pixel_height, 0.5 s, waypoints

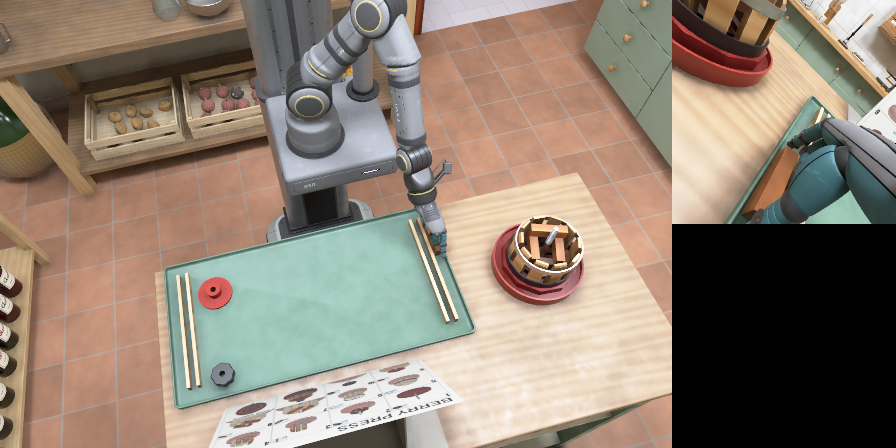R 177 1100 625, 8 100 3, 27 0 -96, 61, tips 13 -11 103, 12 89 104, 5 37 62. Base. Camera 1128, -5 85 52, 100 5 0

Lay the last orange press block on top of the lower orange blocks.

R434236028500500500499t500501501i500500500m500500500 B500500500
